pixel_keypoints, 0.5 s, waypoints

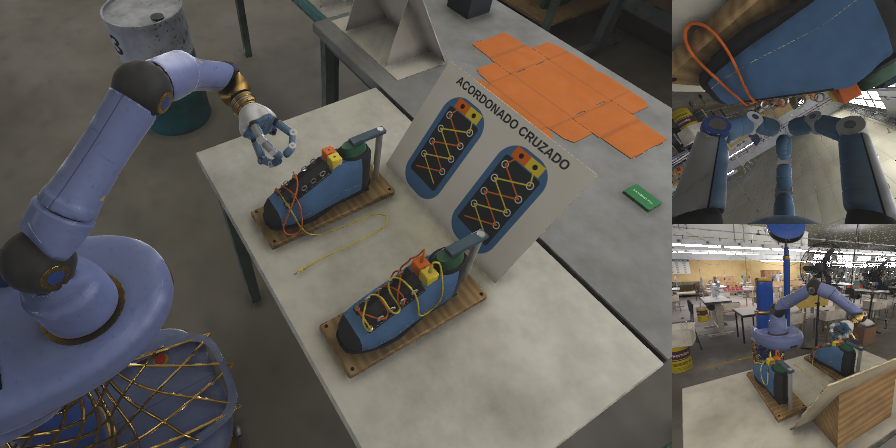R -120 -146 1013, 57 80 -21, 52 -54 -67, 12, tips 0 -14 132, 12 7 133, -12 7 133. Base. Camera 856, 0 -61 -79

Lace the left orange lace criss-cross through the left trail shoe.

R429365506455430504460420508i500500500m500500500 B500500500
